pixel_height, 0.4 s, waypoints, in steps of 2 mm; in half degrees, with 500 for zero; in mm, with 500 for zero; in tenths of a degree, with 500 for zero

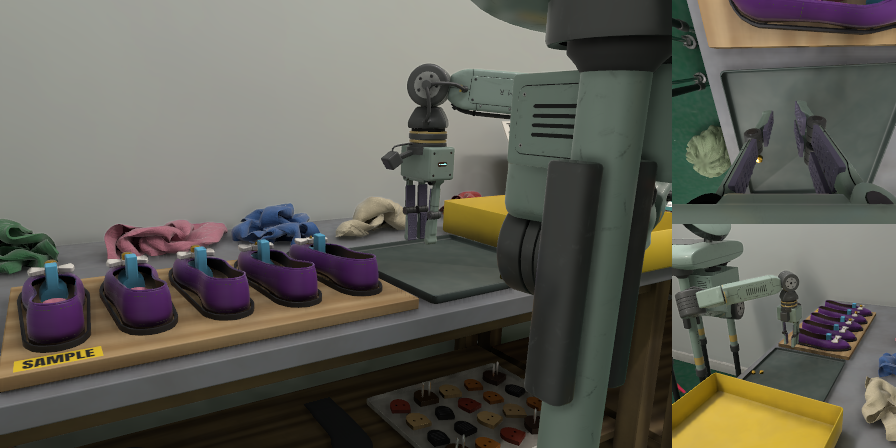R 155 204 916, 0 100 0, -46 0 89, 27. Base. Camera 1131, 0 21 98, 100 -1 0

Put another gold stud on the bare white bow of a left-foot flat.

R503247447500554499500 B500500500
